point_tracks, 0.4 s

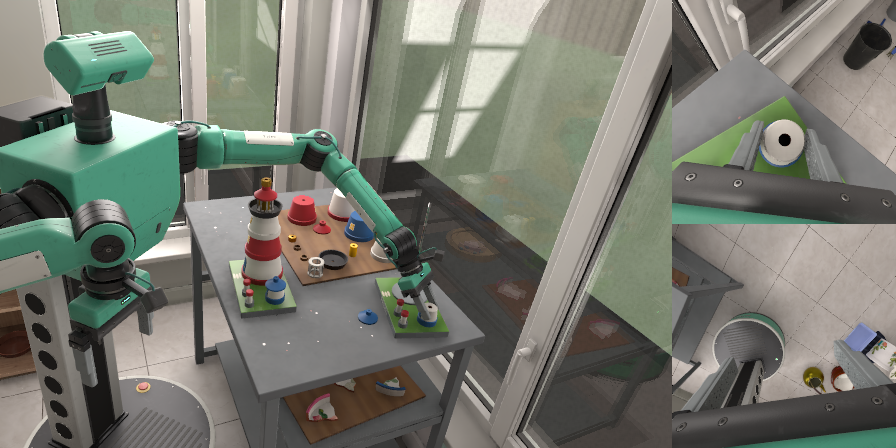R -328 191 783, -11 86 50, -36 43 -83, 110. L 260 239 1425, 42 90 12, -55 36 -76, 46. Base. Camera 945, 11 -86 -50
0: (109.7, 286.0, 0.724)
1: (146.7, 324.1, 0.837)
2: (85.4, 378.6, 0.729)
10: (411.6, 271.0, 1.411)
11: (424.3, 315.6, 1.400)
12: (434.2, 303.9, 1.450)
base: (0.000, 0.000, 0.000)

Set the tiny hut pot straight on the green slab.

0: (109.4, 285.9, 0.723)
1: (146.4, 324.0, 0.837)
2: (85.1, 378.5, 0.729)
10: (411.4, 272.7, 1.414)
11: (424.7, 316.4, 1.406)
12: (433.3, 306.1, 1.450)
